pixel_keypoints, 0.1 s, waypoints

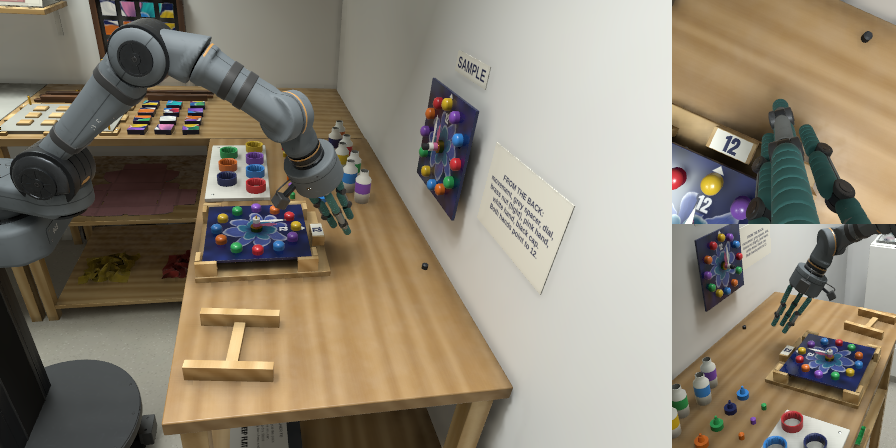R 14 -5 987, 33 59 74, 93 -7 -36, 31. Camera 591, 6 -85 -52

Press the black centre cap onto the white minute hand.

R522464509537513504557515491
